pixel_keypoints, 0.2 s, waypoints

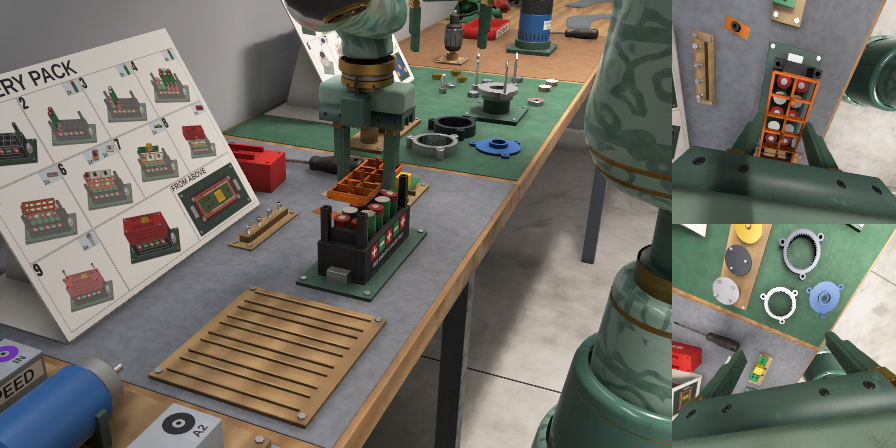R 194 -312 1283, 0 90 43, 98 -9 18, 110. L 40 -63 963, 1 90 43, 90 18 -39, 52. Base. Camera 467, 0 -91 -42

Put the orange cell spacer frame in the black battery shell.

R615130500 L530319511553459511506446509 B500499500
